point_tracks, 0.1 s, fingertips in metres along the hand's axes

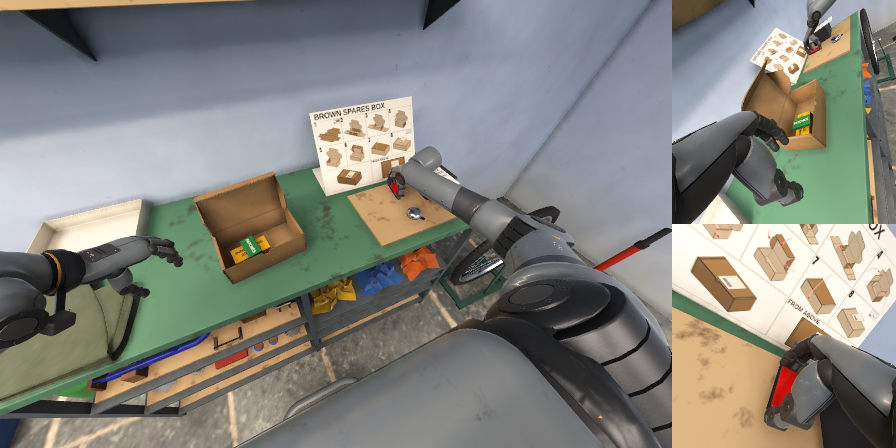R 234 -136 881, 0 65 76, -16 -75 64, 65, tips 16 8 123, 27 89 125, 6 91 124, -16 84 121. L -369 107 466, -4 56 83, -41 74 -53, 59, tips 16 -9 124, 27 -84 125, 6 -85 124, -16 -84 121. Base. Head -24 50. Camera 609, 0 -65 -76
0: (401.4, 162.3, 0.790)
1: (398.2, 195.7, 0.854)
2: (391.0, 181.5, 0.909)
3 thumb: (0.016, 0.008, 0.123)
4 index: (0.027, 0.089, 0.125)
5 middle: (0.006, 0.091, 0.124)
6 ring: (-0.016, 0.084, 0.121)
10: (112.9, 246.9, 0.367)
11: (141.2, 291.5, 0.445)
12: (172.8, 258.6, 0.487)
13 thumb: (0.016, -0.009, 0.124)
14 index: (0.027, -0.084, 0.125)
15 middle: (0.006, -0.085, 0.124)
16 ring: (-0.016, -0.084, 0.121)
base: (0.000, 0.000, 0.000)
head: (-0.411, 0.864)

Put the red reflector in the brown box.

0: (403.4, 154.8, 0.767)
1: (399.2, 188.4, 0.835)
2: (393.2, 177.0, 0.880)
3 thumb: (0.018, 0.016, 0.123)
4 index: (0.027, 0.084, 0.125)
5 middle: (0.006, 0.088, 0.124)
10: (113.7, 246.4, 0.368)
11: (141.7, 291.1, 0.446)
12: (173.3, 258.2, 0.488)
13 thumb: (0.016, -0.008, 0.124)
